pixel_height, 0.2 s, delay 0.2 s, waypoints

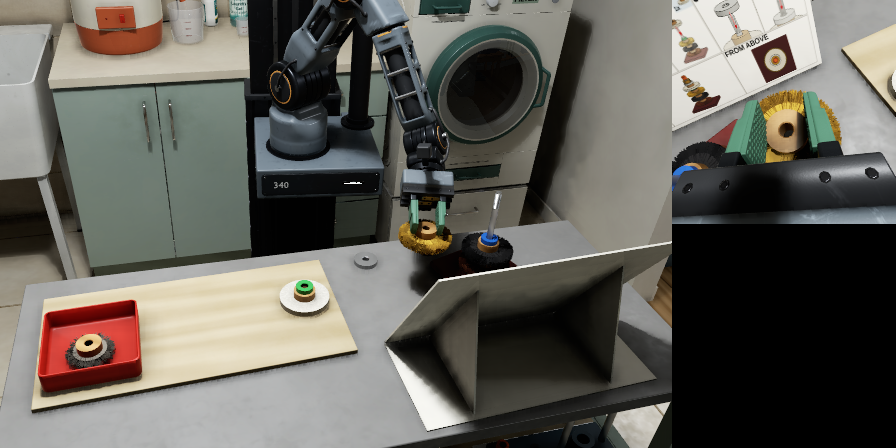R 196 669 986, -3 43 -90, -100 -1 3, 36. Camera 814, 2 57 82, 100 -4 0

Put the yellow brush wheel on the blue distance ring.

R456178237500485500464
